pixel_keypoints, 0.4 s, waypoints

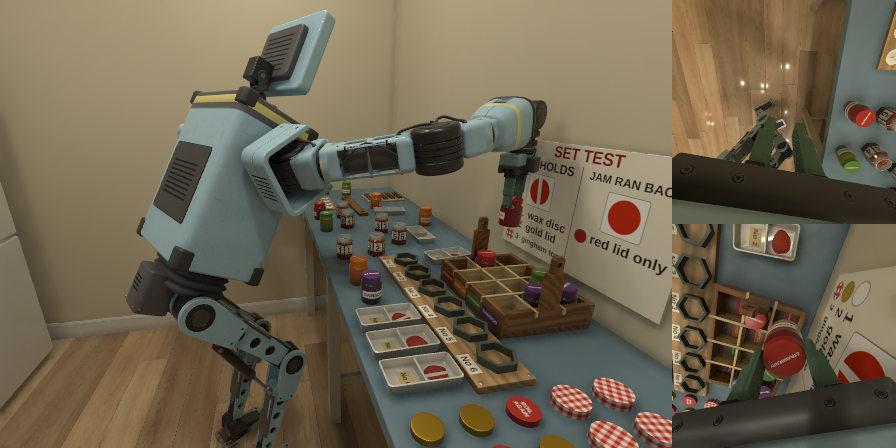R 455 -62 906, 0 95 31, 76 -20 61, 47. L -270 -238 1446, 0 95 32, 100 0 -1, 22. Base. Camera 460, -1 -95 -32

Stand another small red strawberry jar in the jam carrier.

R681443518668514521678507513 L432368500 B500500500
